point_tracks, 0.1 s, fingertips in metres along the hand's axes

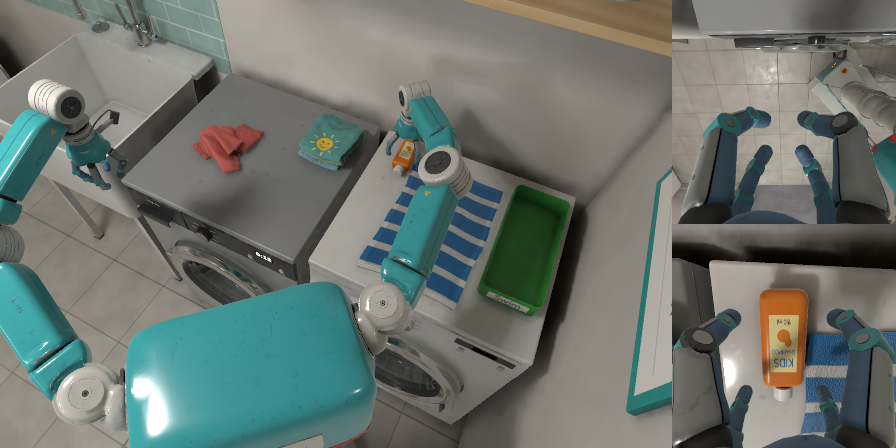R 216 -235 1311, 6 44 90, 35 83 -43, 108, tips 0 -61 123, 60 0 123, 0 60 123, -60 0 123. L -521 -109 992, -1 56 83, 96 -24 17, 40, tips 0 27 123, 26 0 123, 0 -26 123, -26 0 123. Base. Camera 1871, 1 -55 -83
0: (410.6, 118.5, 1.204)
1: (398.2, 128.8, 1.339)
2: (416.1, 161.0, 1.284)
3 thumb: (0.000, -0.061, 0.123)
4 index: (0.060, 0.000, 0.123)
5 middle: (0.000, 0.060, 0.123)
6 ring: (-0.060, 0.000, 0.123)
10: (80.2, 136.9, 0.892)
11: (119.1, 172.1, 0.997)
12: (91.5, 177.9, 0.987)
13 thumb: (0.000, 0.027, 0.123)
14 index: (0.026, 0.000, 0.123)
15 middle: (0.000, -0.026, 0.123)
16 ring: (-0.026, 0.000, 0.123)
base: (0.000, 0.000, 0.000)

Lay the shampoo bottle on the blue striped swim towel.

0: (409.9, 123.2, 1.220)
1: (397.6, 132.8, 1.355)
2: (415.3, 164.9, 1.300)
4 index: (0.060, 0.000, 0.124)
5 middle: (0.000, 0.060, 0.124)
6 ring: (-0.060, 0.000, 0.124)
10: (80.1, 137.0, 0.892)
11: (119.1, 172.2, 0.997)
12: (91.3, 178.0, 0.987)
15 middle: (0.000, -0.027, 0.123)
base: (0.000, 0.000, 0.001)
